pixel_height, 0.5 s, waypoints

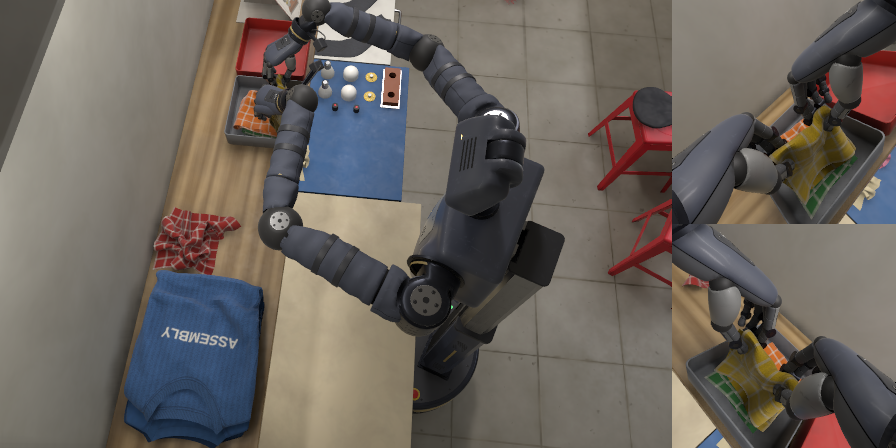R -130 1255 950, -1 98 -22, -96 -7 -27, 0, tips 18 45 121, 20 60 125, 4 58 124, -12 53 121, -28 57 109. L -140 1255 871, 4 98 22, 88 7 -47, 0, tips 17 -46 121, 21 -61 125, 4 -59 124, -12 -56 121, -28 -58 109. Base. Camera 1784, 1 92 39, 100 -1 0

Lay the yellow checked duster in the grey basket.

R273086510502500497500t499510496i500489496m500496498r500501500l500500500 L268111509499500497500t500490496i499510496m500504498r500500500 B500500500
